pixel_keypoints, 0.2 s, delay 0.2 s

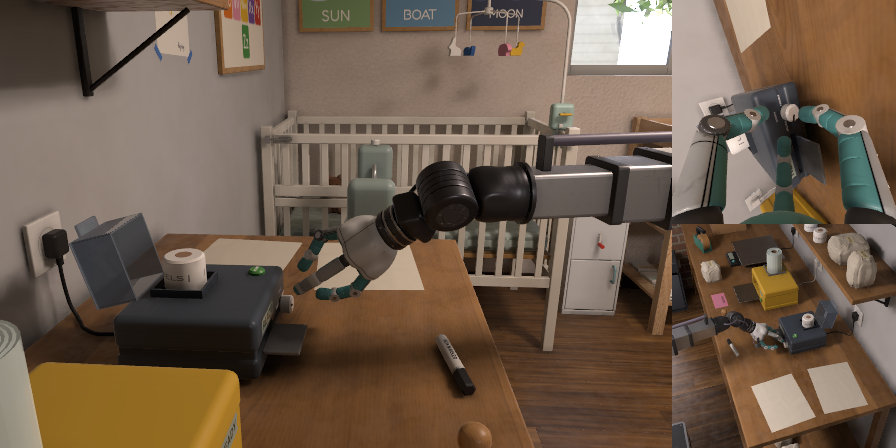R -38 86 826, -74 50 45, 27 83 -48, 40, tips 0 -28 147, 24 14 146, -24 14 146. Camera 408, -1 -96 -30

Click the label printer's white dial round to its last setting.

R536568516470592515480649514t500500499i500500500m500500500
